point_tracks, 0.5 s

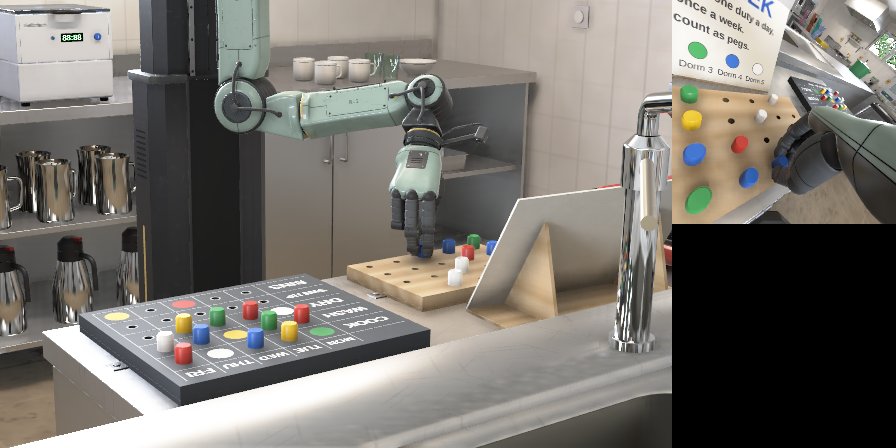R 148 34 1895, -1 97 24, -27 23 -93, 12, tips 20 40 148, 31 73 150, 8 70 150, -13 48 76. Camera 511, 1 -97 -24
0: (424.0, 173.4, 1.866)
1: (424.1, 240.6, 1.910)
2: (420.4, 245.4, 1.880)
3: (0.020, 0.040, 0.148)
4: (0.031, 0.073, 0.150)
5: (0.008, 0.070, 0.150)
6: (-0.013, 0.048, 0.076)

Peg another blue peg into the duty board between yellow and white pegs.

0: (418.5, 147.6, 1.842)
1: (418.0, 217.1, 1.880)
2: (415.6, 219.8, 1.862)
3: (0.021, 0.054, 0.144)
4: (0.029, 0.065, 0.147)
5: (0.008, 0.064, 0.147)
6: (-0.013, 0.049, 0.071)
